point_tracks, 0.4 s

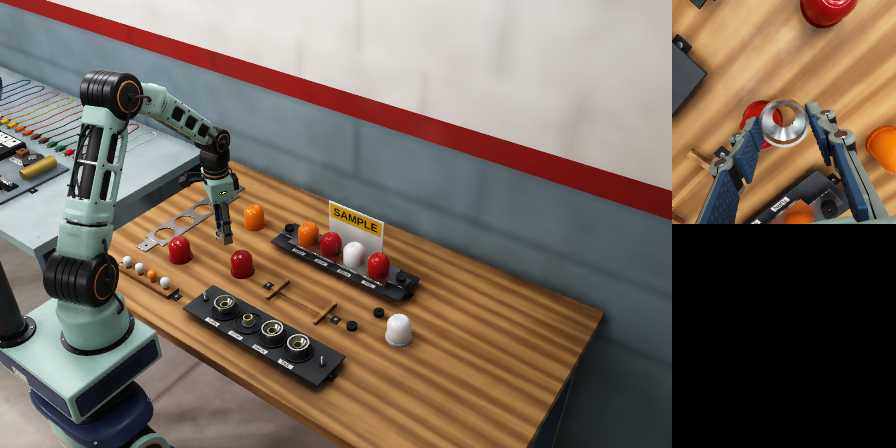R -301 18 1791, 0 80 60, -40 -55 73, 50. Base. Camera 1190, -1 -81 -59
0: (218.2, 192.7, 1.719)
1: (226.7, 237.1, 1.766)
2: (219.4, 222.7, 1.817)
base: (0.000, 0.000, 0.000)

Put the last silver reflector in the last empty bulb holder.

0: (225.2, 209.0, 1.637)
1: (233.6, 254.9, 1.683)
2: (226.1, 240.1, 1.732)
